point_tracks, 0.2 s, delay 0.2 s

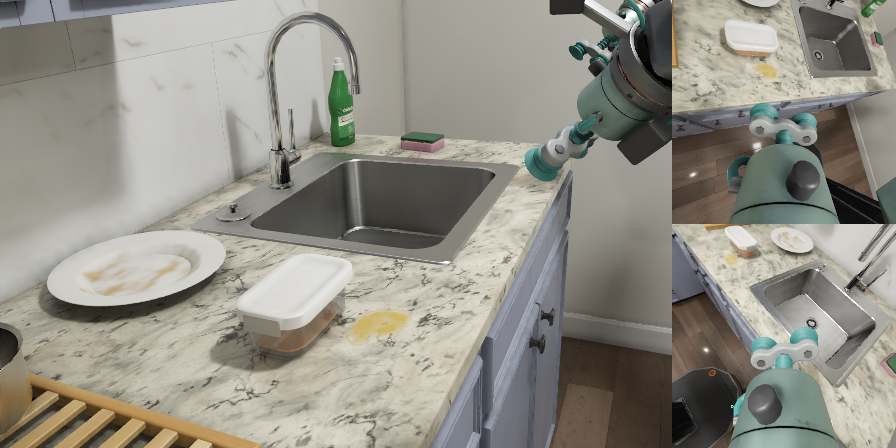R 434 -285 1102, -76 65 0, -52 -60 60, 40. L 195 -62 561, -31 42 85, 74 -46 49, 40. Camera 1340, -7 -93 -37
0: (637.4, 13.1, 1.102)
1: (598.5, 66.2, 1.084)
2: (572.2, 50.7, 1.120)
10: (657.1, 67.4, 0.459)
11: (574.8, 139.4, 0.576)
12: (536.2, 166.7, 0.546)

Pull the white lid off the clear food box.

0: (635.2, 35.4, 1.116)
1: (596.7, 88.2, 1.098)
2: (570.8, 72.2, 1.134)
10: (651.2, 118.5, 0.473)
11: (572.0, 178.7, 0.590)
12: (534.2, 207.4, 0.560)
